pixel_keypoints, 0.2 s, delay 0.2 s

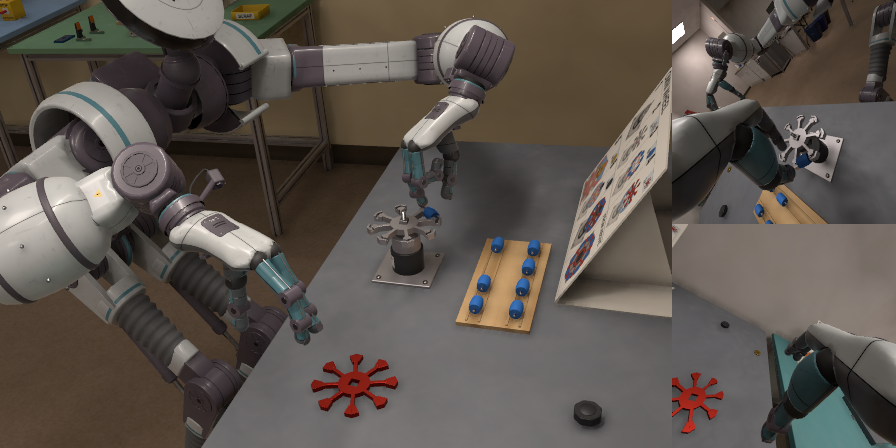R -84 128 1021, 32 92 24, 69 -5 -72, 119, tips 21 -14 152, 30 130 154, 6 130 155. L 173 -55 1372, 13 95 30, 87 -26 43, 16, tips 21 -33 153, 23 -83 155, 9 -55 91. Camera 815, -13 -85 -50

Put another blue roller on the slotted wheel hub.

R404520500t500500500m500500500 L596359487612454491597464483t500500500i500500500m500500501
